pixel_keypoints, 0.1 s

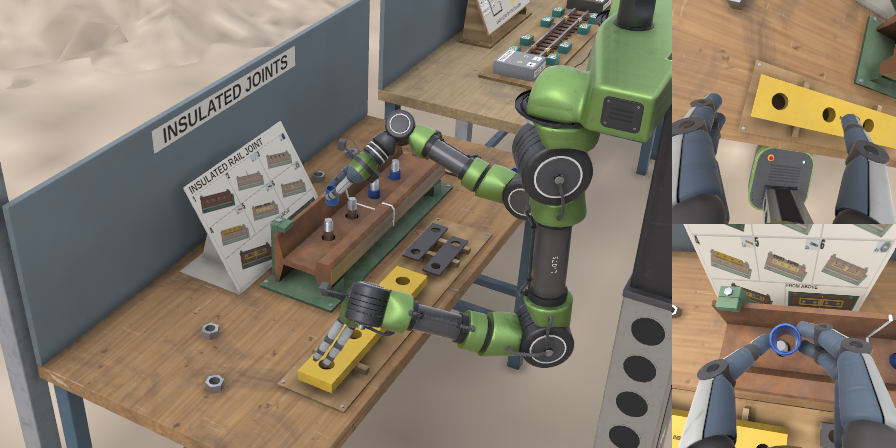R -7 -80 2360, -62 51 60, 35 -51 79, 26, tips 0 -21 145, 12 22 147, -12 22 146. L 0 225 1991, -38 55 75, 36 -66 66, 126, tips 0 75 145, 12 -74 147, -12 -74 147. Base. Camera 1415, 0 -84 -54

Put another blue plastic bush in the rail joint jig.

R527411500494455503499446498t500508498i500492498m500493498 L521616500511622500486697500 B497515494
